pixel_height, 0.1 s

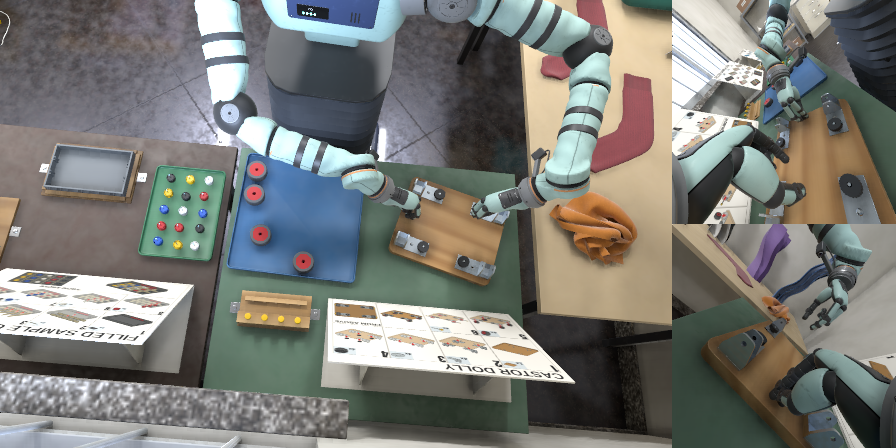R 239 1040 391, 25 96 -9, 91 -27 -33, 0, tips 11 42 101, 18 37 104, 3 39 103. L 395 958 363, 0 100 0, 97 0 25, 19, tips 12 -18 104, 13 -61 105, 5 -37 62. Base. Camera 1065, 6 94 32, 100 -6 0

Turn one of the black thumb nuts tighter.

R406213014500500501500t503518489i499487493m501494497 L483209091500478500501i500500500m500500500 B500500500
